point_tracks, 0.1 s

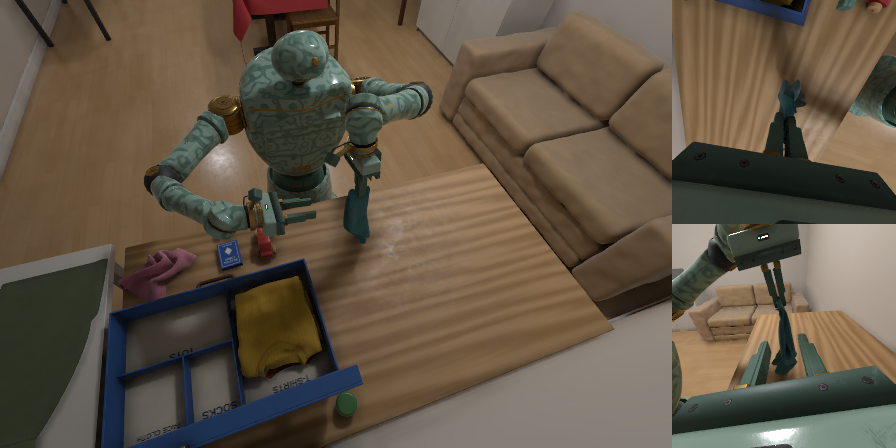R -70 -40 779, 94 -15 31, 32 70 -64, 39. L 64 -89 794, 3 67 74, -36 -69 63, 4. Base. Camera 1677, 4 -54 -84
0: (260.4, 214.1, 0.742)
1: (304.9, 200.1, 0.798)
2: (311.0, 215.3, 0.760)
10: (361.0, 150.1, 0.705)
11: (357.4, 186.2, 0.802)
12: (361.2, 191.9, 0.786)
base: (0.000, 0.000, 0.000)

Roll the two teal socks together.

0: (270.7, 217.0, 0.755)
1: (314.3, 199.8, 0.800)
2: (320.4, 215.0, 0.762)
10: (363.6, 149.4, 0.699)
11: (359.8, 186.1, 0.795)
12: (363.0, 191.3, 0.781)
